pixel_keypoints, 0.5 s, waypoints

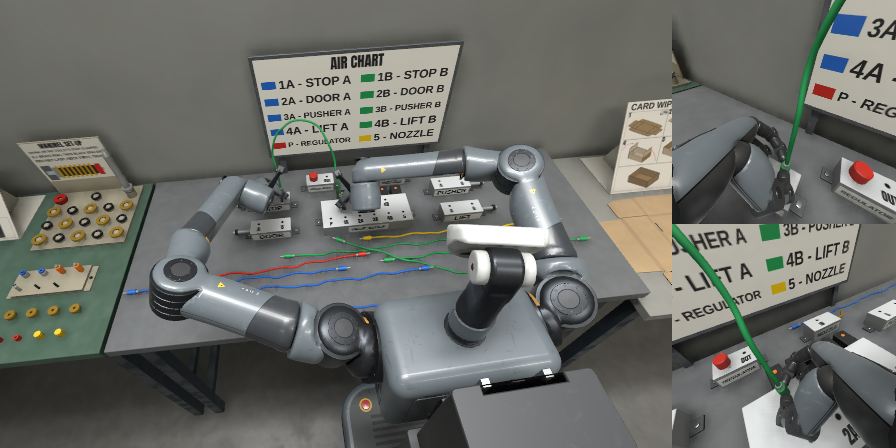R 17 -74 1093, -58 28 77, 61 -47 63, 0, tips 15 35 107, 25 56 110, 6 45 63, -14 43 56. L -173 -102 1125, 51 12 85, 75 41 -51, 1, tips 17 -33 108, 25 -56 109, 6 -45 63, -14 -43 56. Base. Camera 854, -3 -64 -77

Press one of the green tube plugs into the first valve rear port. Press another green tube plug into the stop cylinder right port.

R529443504503466504506462504t504511494i499488492m500500499r500500500 L418439503446452505443451501t505476487i498521484m500500500r500500500 B500500500
